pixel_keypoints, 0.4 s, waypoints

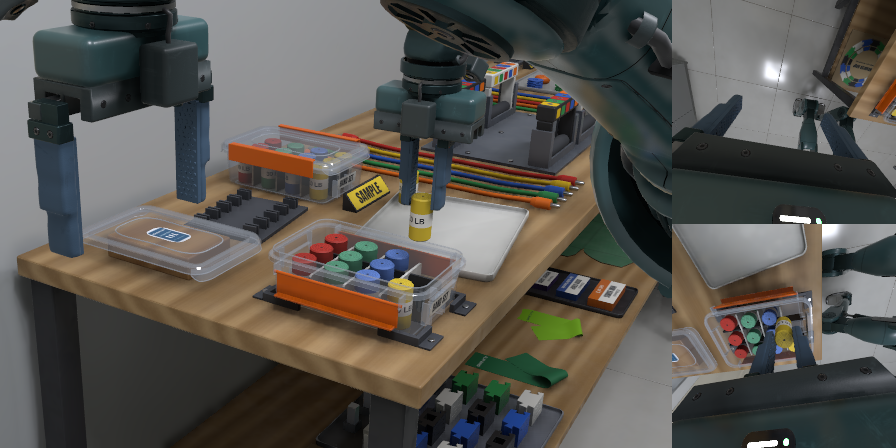R 97 -32 1007, -4 93 36, 90 19 -40, 24. L -135 -11 600, -4 93 36, 50 -29 81, 110. Base. Camera 1213, 4 -93 -36

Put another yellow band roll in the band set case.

R592334473566490473599500472 L290202500 B500500500
